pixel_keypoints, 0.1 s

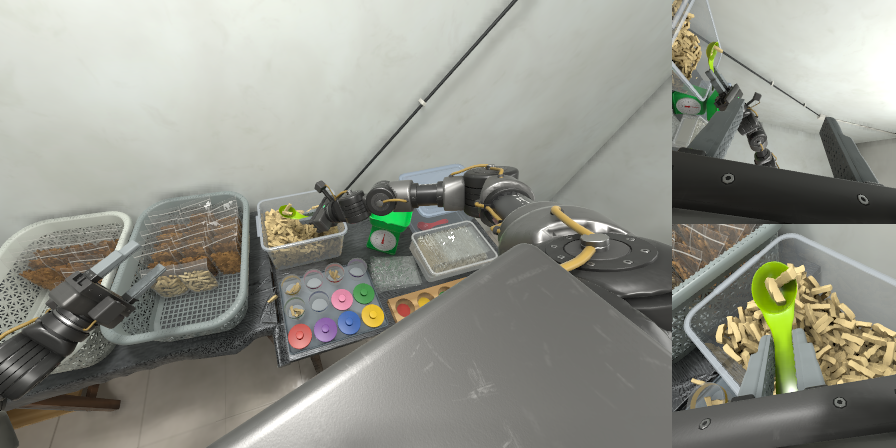R -99 -19 817, -72 13 68, 39 -74 55, 18. L -371 70 492, 50 -68 54, -3 -63 -77, 75. Base. Head -30 52. Camera 839, 0 -62 -79

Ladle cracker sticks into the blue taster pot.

R496472497467490498470480490 L274609566318516576345559553
